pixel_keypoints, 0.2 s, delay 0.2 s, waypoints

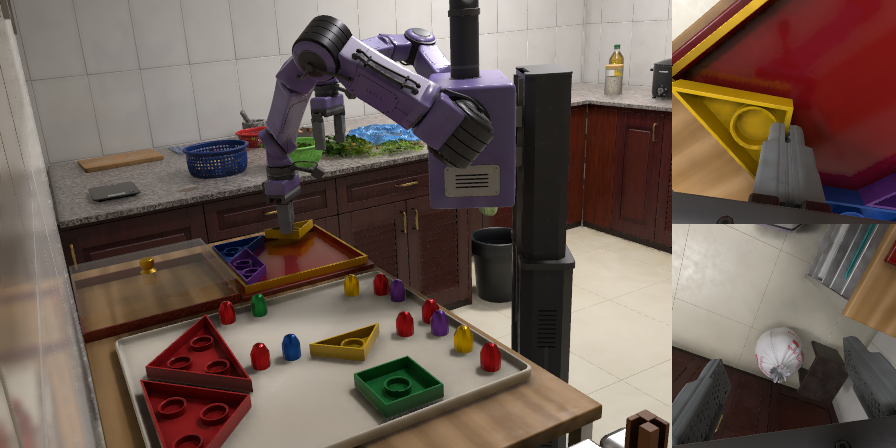R -14 -222 1674, 8 95 31, -51 30 -81, 94. L -116 9 1468, 8 95 31, -32 32 -89, 2. Base. Camera 502, -8 -95 -31

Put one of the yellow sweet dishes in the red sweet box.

R490309501504370501483382501 L445438504449512506451509502 B500500500
